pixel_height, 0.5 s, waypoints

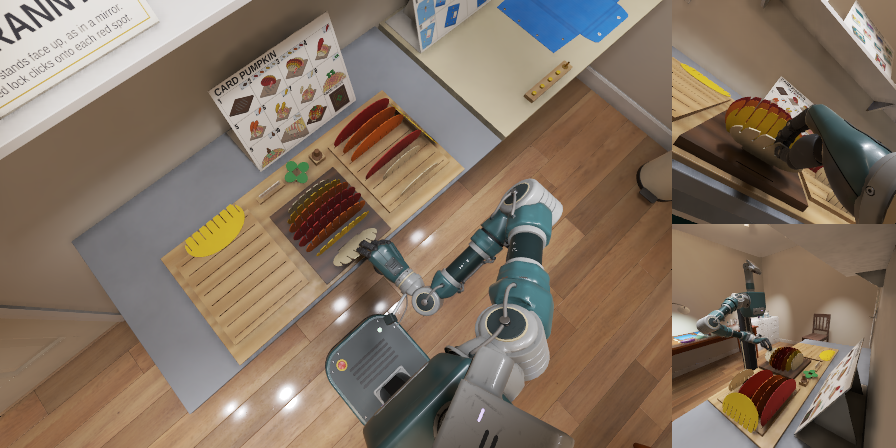R 88 979 208, -45 74 50, -51 -67 53, 0, tips 15 40 124, 23 53 125, 7 52 125, -10 43 56, -22 41 51. Base. Camera 1082, 1 96 28, 100 -1 0

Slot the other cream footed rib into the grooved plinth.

R357244107484505480500t501513495i499494498m498493497r500500500l501499501
